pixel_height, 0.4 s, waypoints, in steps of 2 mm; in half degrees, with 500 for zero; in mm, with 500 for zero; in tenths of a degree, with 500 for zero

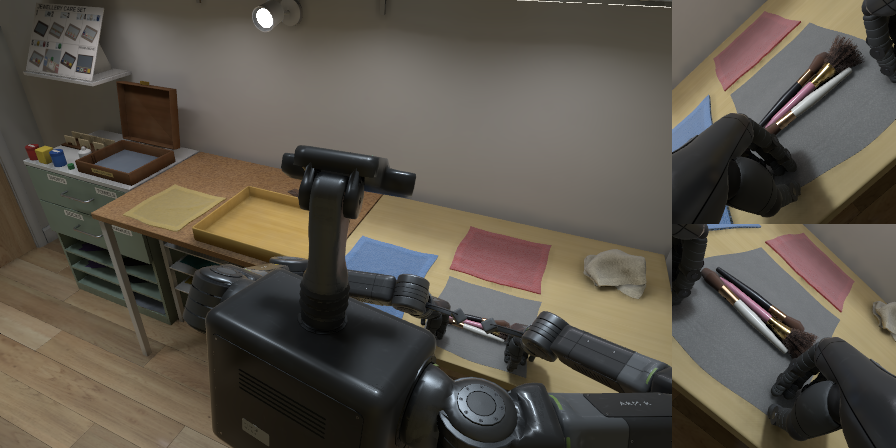R 393 836 723, -6 100 2, 29 0 96, 10, tips 15 33 125, 21 56 126, 4 61 125, -13 57 122, -28 61 109. L 238 836 803, 6 100 -4, -60 1 -80, 11, tips 15 -32 125, 21 -56 126, 5 -60 125, -12 -59 122, -28 -62 110. Base. Camera 1602, 0 54 84, 100 1 0

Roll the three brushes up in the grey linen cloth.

R510361382501500501490t500508500i500491498m499492500r500492500l501491500 L435336382500499502489t500492500i500510498m500508500r500508500l501510500 B500500500
